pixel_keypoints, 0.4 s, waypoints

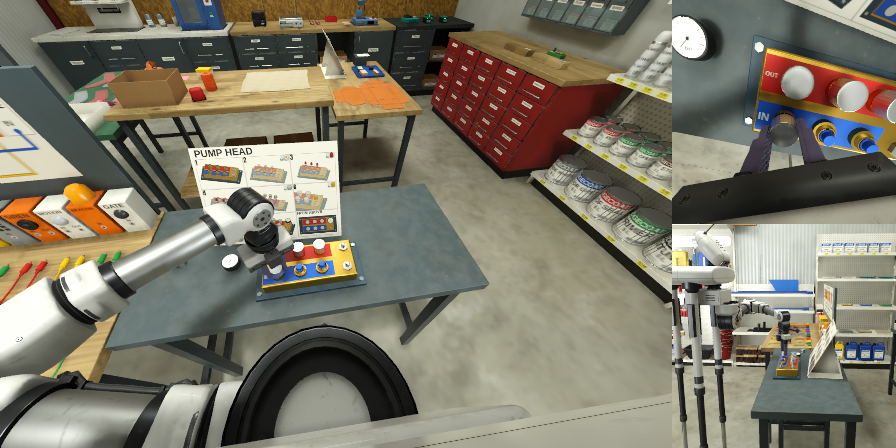R -157 117 584, 0 64 77, 81 -45 38, 32. Base. Head -7 50. Camera 606, 0 -65 -76

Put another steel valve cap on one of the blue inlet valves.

R428527502428563524451570479 B500500500
